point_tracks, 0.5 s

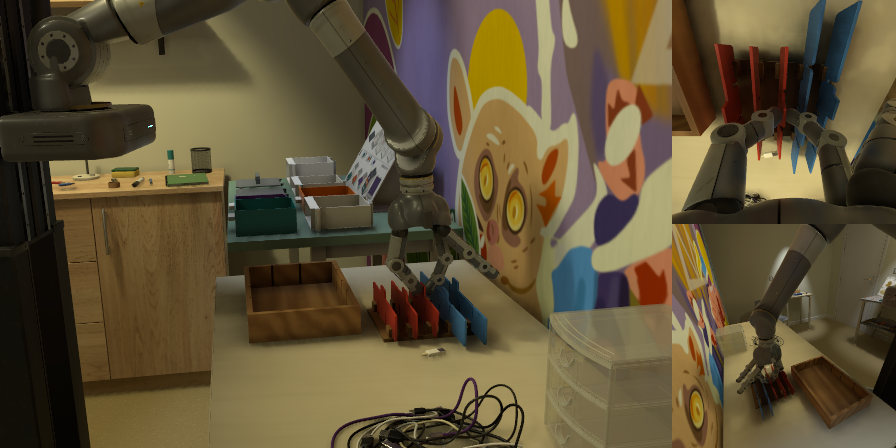R 162 110 1253, 9 97 24, 98 -12 13, 1, tips 0 -14 176, 30 125 157, 0 10 179, -30 125 157. Camera 482, -2 -97 -24
0: (417.9, 219.7, 1.224)
1: (416.2, 282.6, 1.251)
2: (427.0, 281.1, 1.254)
3: (0.000, -0.014, 0.176)
4: (0.030, 0.125, 0.157)
5: (0.000, 0.010, 0.179)
6: (-0.030, 0.125, 0.157)

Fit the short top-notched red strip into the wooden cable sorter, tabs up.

0: (418.0, 204.9, 1.217)
1: (416.6, 268.5, 1.245)
2: (427.0, 267.1, 1.248)
3: (0.000, 0.013, 0.161)
4: (0.030, 0.111, 0.168)
5: (0.000, -0.029, 0.152)
6: (-0.030, 0.112, 0.167)
